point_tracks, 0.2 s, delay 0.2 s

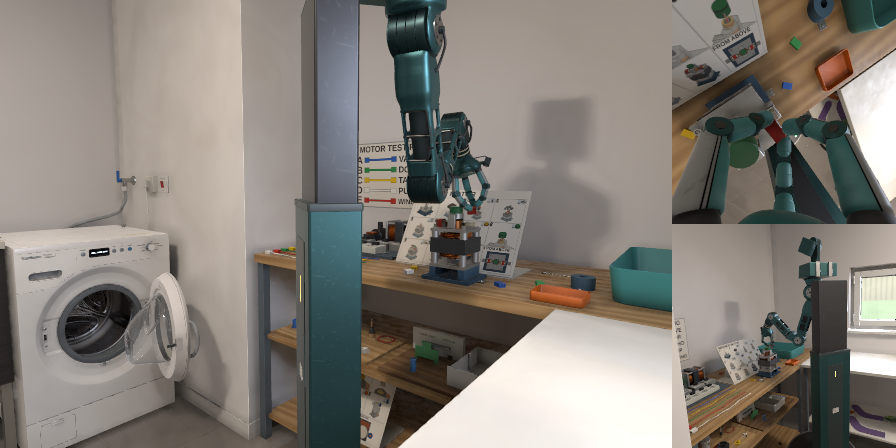R 409 -56 1230, 26 96 -13, -20 -7 -98, 19, tips 0 -23 152, 6 3 145, -20 11 152. Base. Camera 296, 0 -99 -10
0: (462.2, 165.4, 1.245)
1: (473.5, 204.6, 1.249)
2: (475.1, 203.0, 1.211)
3: (0.000, -0.023, 0.152)
4: (0.006, 0.003, 0.145)
5: (-0.020, 0.011, 0.152)
base: (0.000, 0.000, 0.000)

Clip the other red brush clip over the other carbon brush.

0: (463.2, 176.6, 1.244)
1: (473.5, 215.9, 1.244)
2: (474.5, 215.3, 1.220)
3: (0.000, -0.011, 0.147)
4: (0.005, 0.003, 0.145)
5: (-0.006, 0.001, 0.145)
base: (0.000, 0.000, 0.001)
